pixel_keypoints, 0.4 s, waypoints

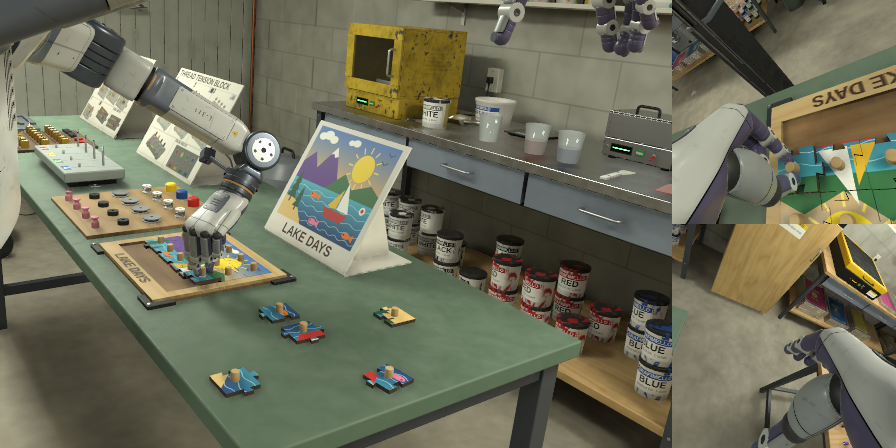R 204 -171 605, -7 95 31, 96 -1 27, 96, tips 15 -12 123, 21 106 124, 4 106 125, -13 107 122, -28 104 102. L -232 75 1153, -11 94 33, 57 -21 80, 2, tips 15 -33 125, 16 -56 126, 7 -44 66, -10 -42 59, -22 -41 53. Camera 478, 7 -95 -31

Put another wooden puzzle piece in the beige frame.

L370471503370567501363571504t501494499i501507498m500500500r500500500l500500500
